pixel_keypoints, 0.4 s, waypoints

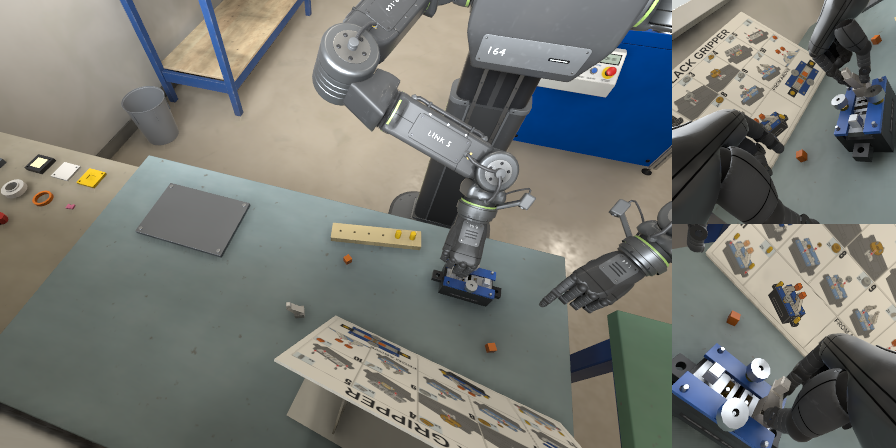R 238 87 663, 1 57 82, -34 78 -53, 2, tips 12 28 104, 13 47 106, 6 38 52, -9 36 47, -18 35 43. L 389 122 599, -20 59 78, 87 -26 42, 46, tips 12 1 104, 13 -79 106, 5 -37 62, -8 -34 55, -18 -33 50. Base. Camera 677, -1 -54 -84

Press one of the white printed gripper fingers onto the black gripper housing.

R643515501623557503621575498t500497500i500503500r500500500l500500500 L779551500733593502708614498t500500500i500500500m500500500r500500500l500500500 B500500500
